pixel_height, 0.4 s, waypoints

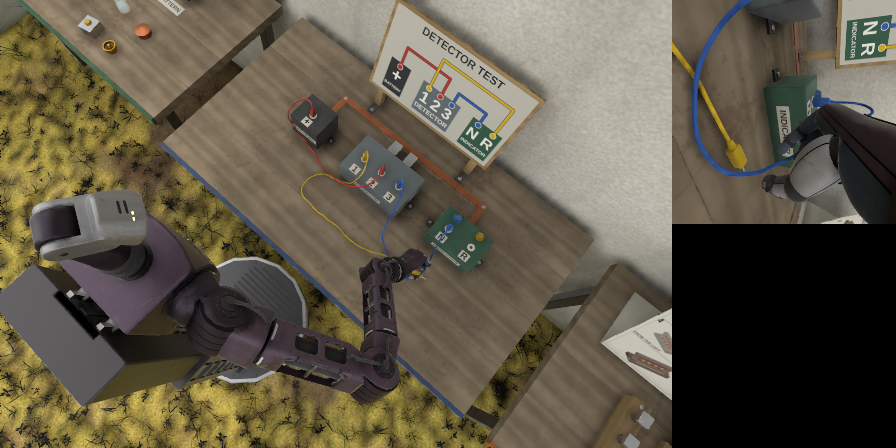R 243 1140 186, 55 77 -32, 50 0 87, 16, tips 13 20 104, 13 59 105, 5 37 62, -9 34 55, -18 33 50. Base. Camera 1204, 1 96 27, 100 -1 0

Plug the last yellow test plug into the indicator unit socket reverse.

R412264059500503500499t500500500i500500500m500500500r500500500l500500499
